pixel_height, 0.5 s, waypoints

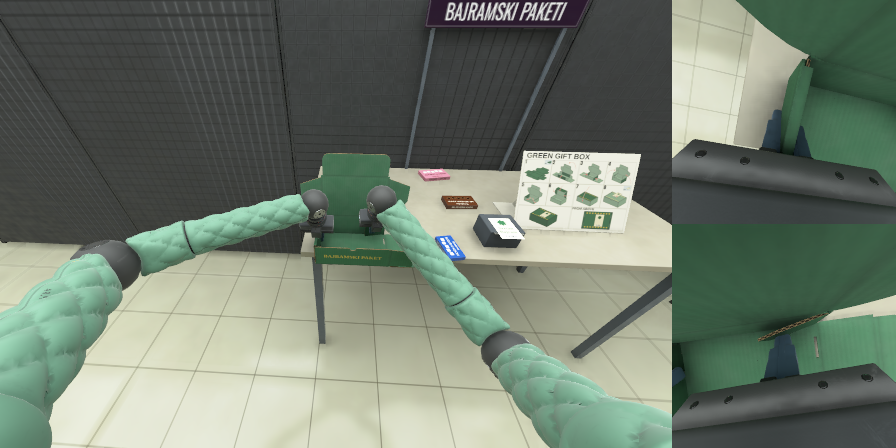R 135 597 709, 0 91 42, 100 -1 2, 0. L -61 619 690, 2 94 33, 100 0 -5, 9. Base. Camera 643, 0 63 78, 100 0 0

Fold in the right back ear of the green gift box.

R387235047505464502500 L319238019501500500496 B500500501
